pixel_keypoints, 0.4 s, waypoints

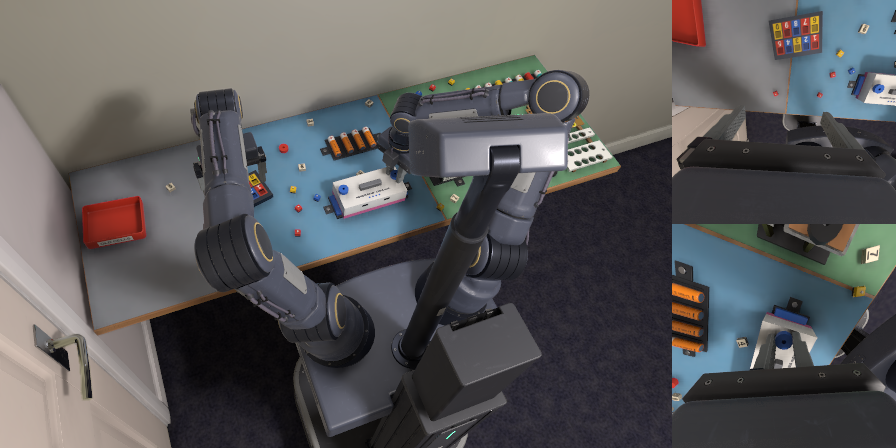R 149 -127 1404, -4 51 86, 69 63 -35, 23. L -214 -87 1169, -4 51 86, 94 -28 21, 110. Base. Camera 1202, 4 -51 -86

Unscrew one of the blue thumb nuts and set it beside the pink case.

R565379500552425493564424506 L391384500 B500500500
